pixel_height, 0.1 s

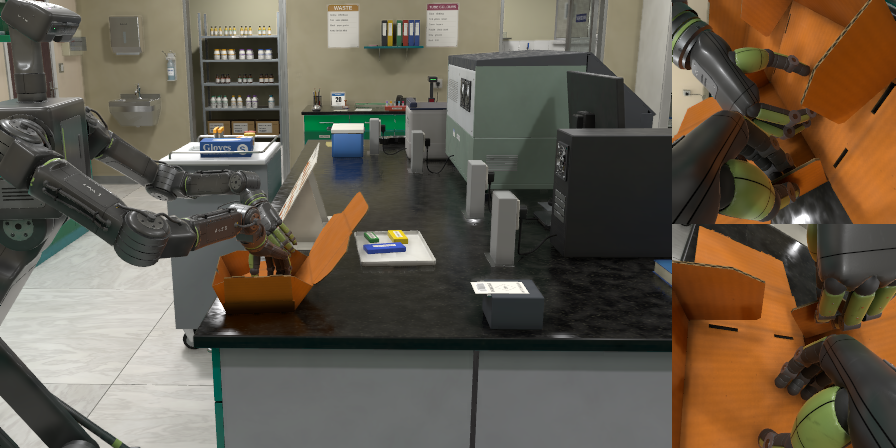R -181 583 1671, -1 100 0, 47 0 88, 42, tips 15 16 124, 21 72 125, 4 74 125, -12 76 122, -27 78 109. L -141 532 1767, 59 81 5, -2 -5 100, 0, tips 14 -39 124, 21 -53 125, 4 -52 125, -12 -51 122, -28 -50 110. Base. Camera 600, 0 25 97, 100 1 0

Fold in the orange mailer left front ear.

R264292000501500500485t500506500i500501500m500501501r500500500l500500500 L275258057500500491501t503482494i499507498m501504498r501504499l500500500 B500500500
